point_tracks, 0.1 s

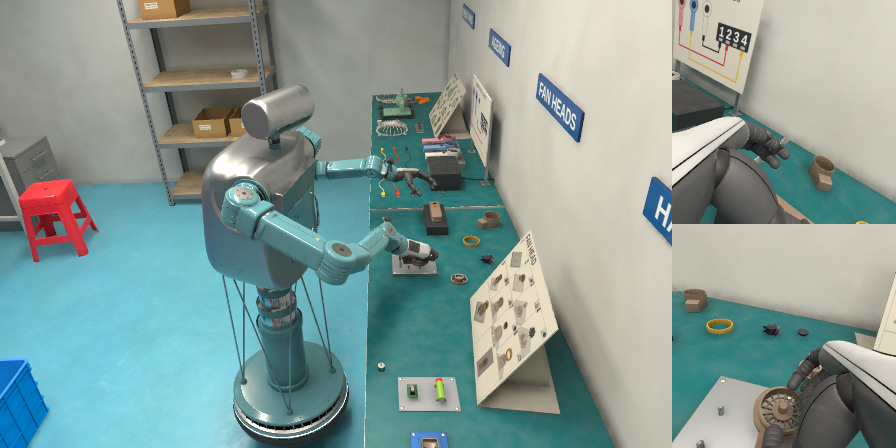R 281 121 1739, 17 47 87, 97 6 -22, 28, tips 16 18 107, 17 77 108, 6 45 63. L 348 -134 1984, 65 70 -30, -70 39 -59, 74, tips 15 -2 125, 24 -91 125, 6 -91 125. Base. Camera 1045, -7 -86 -50
0: (417.4, 243.3, 1.636)
1: (411.2, 258.3, 1.745)
2: (425.5, 259.4, 1.734)
3: (0.016, 0.018, 0.107)
4: (0.017, 0.077, 0.108)
5: (0.006, 0.045, 0.063)
10: (404.0, 167.3, 2.020)
11: (417.9, 192.6, 1.956)
12: (432.6, 183.9, 2.012)
13: (0.015, -0.002, 0.125)
14: (0.024, -0.091, 0.125)
15: (0.006, -0.091, 0.125)
base: (0.000, 0.000, 0.000)

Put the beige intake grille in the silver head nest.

0: (415.4, 240.7, 1.649)
1: (411.7, 256.0, 1.757)
2: (421.4, 256.7, 1.750)
3: (0.016, 0.025, 0.105)
4: (0.018, 0.069, 0.106)
10: (404.0, 167.3, 2.020)
11: (417.8, 192.6, 1.956)
12: (432.6, 183.9, 2.012)
